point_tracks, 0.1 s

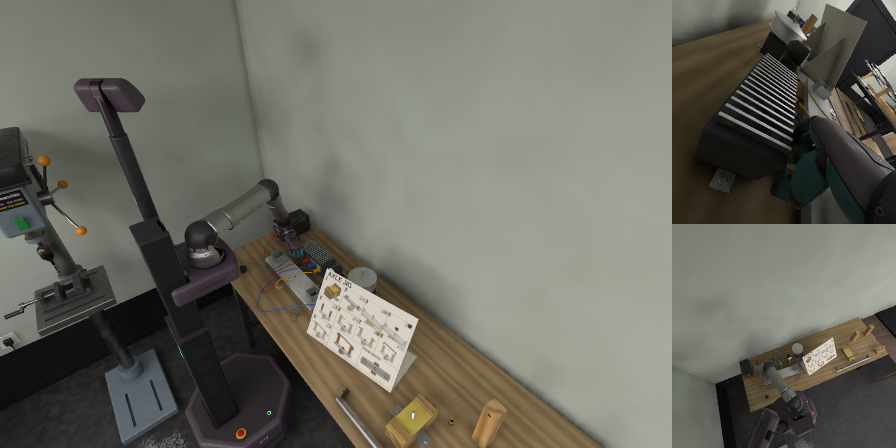R -196 180 1854, 10 86 50, 49 39 -78, 11, tips 17 28 106, 18 66 108, 6 43 70, -10 41 62, -22 40 55. Base. Camera 1229, -3 -82 -57
0: (294.9, 237.9, 1.794)
1: (297.1, 255.5, 1.866)
2: (299.5, 258.2, 1.842)
3: (0.017, 0.028, 0.106)
4: (0.018, 0.066, 0.108)
5: (0.006, 0.043, 0.070)
6: (-0.010, 0.041, 0.062)
7: (-0.022, 0.040, 0.055)
base: (0.000, 0.000, 0.000)

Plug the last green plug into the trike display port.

0: (294.6, 236.3, 1.789)
1: (296.9, 254.1, 1.860)
2: (299.2, 256.7, 1.837)
3: (0.017, 0.029, 0.106)
4: (0.018, 0.066, 0.107)
5: (0.006, 0.043, 0.073)
6: (-0.010, 0.042, 0.064)
7: (-0.022, 0.040, 0.057)
